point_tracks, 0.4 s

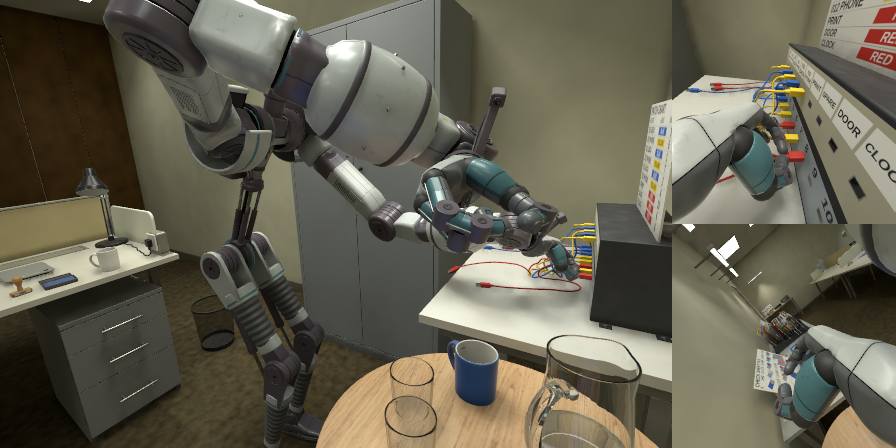R 169 10 300, 36 52 -77, -93 15 -33, 7, tips 24 39 133, 26 78 135, 9 54 93. L 666 147 922, 61 79 -12, -47 23 -85, 0, tips 25 -47 132, 31 -68 135, 9 -55 83. Base. Camera 1251, -7 -97 -24
0: (441.5, 178.0, 0.392)
1: (533.1, 231.4, 0.304)
2: (511.0, 236.2, 0.295)
3: (0.024, 0.039, 0.133)
4: (0.026, 0.078, 0.135)
5: (0.009, 0.054, 0.093)
10: (544.9, 241.8, 0.937)
11: (574.9, 277.3, 0.913)
12: (573.9, 274.7, 0.930)
13: (0.025, -0.047, 0.132)
14: (0.031, -0.068, 0.135)
15: (0.009, -0.055, 0.083)
base: (0.000, 0.000, 0.000)

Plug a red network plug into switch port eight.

0: (441.7, 178.0, 0.392)
1: (533.4, 231.3, 0.304)
2: (511.2, 236.1, 0.295)
5: (0.009, 0.054, 0.092)
10: (545.9, 241.8, 0.935)
11: (575.9, 277.9, 0.909)
12: (574.6, 274.5, 0.931)
13: (0.024, -0.040, 0.133)
14: (0.026, -0.076, 0.135)
15: (0.009, -0.055, 0.096)
